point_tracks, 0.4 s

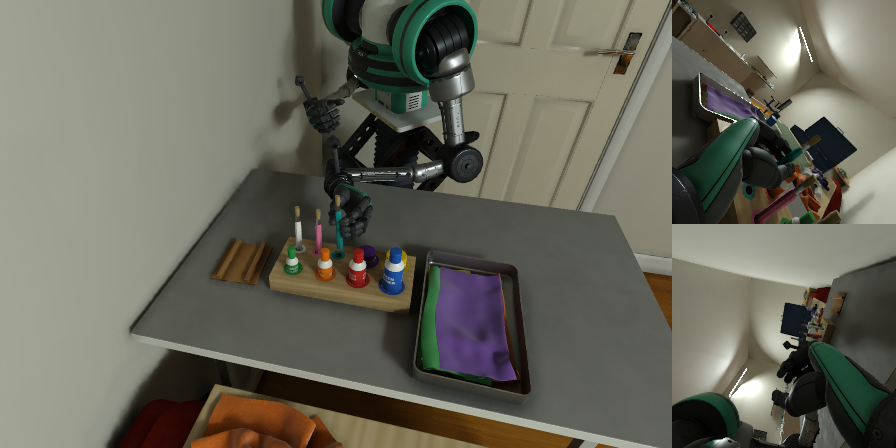R 1 -316 1112, 70 -5 -71, -54 61 -57, 18, tips 15 30 125, 21 63 125, 4 63 125, -13 63 121, -28 66 110. L 6 -4 828, -43 55 -72, -90 -19 39, 7, tips 15 -36 124, 22 -58 125, 4 -58 124, -12 -57 122, -27 -55 109. Base. Camera 630, 1 -79 -61
0: (306.2, 114.8, 1.198)
1: (339.3, 101.3, 1.123)
2: (331.5, 107.7, 1.101)
3: (0.015, 0.030, 0.125)
4: (0.021, 0.063, 0.125)
5: (0.004, 0.063, 0.125)
6: (-0.013, 0.063, 0.121)
7: (-0.028, 0.066, 0.110)
10: (361.4, 191.0, 0.914)
11: (332.1, 219.5, 0.833)
12: (344.5, 222.1, 0.823)
13: (0.015, -0.036, 0.124)
14: (0.022, -0.058, 0.125)
15: (0.004, -0.058, 0.124)
16: (-0.012, -0.057, 0.122)
17: (-0.027, -0.055, 0.109)
base: (0.000, 0.000, 0.000)

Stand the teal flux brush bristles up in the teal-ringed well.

0: (306.3, 114.8, 1.198)
1: (339.3, 101.2, 1.123)
2: (331.6, 107.7, 1.101)
4: (0.021, 0.064, 0.125)
7: (-0.028, 0.065, 0.109)
10: (360.3, 195.6, 0.916)
11: (332.7, 225.0, 0.834)
12: (341.8, 226.9, 0.826)
13: (0.014, -0.048, 0.120)
14: (0.020, -0.050, 0.122)
15: (0.004, -0.056, 0.124)
16: (-0.013, -0.054, 0.121)
